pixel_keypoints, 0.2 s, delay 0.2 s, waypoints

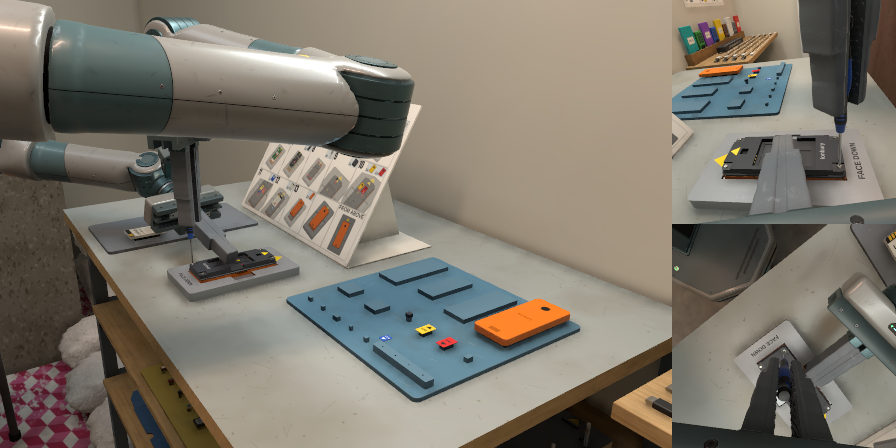R -229 -13 921, 0 94 33, 21 -32 92, 13. L -176 48 962, 65 54 -53, -73 23 -65, 0. Base. Camera 402, 0 -94 -33

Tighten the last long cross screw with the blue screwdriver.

R347367500357483509349479490 L355484500387545500397540500 B500500500
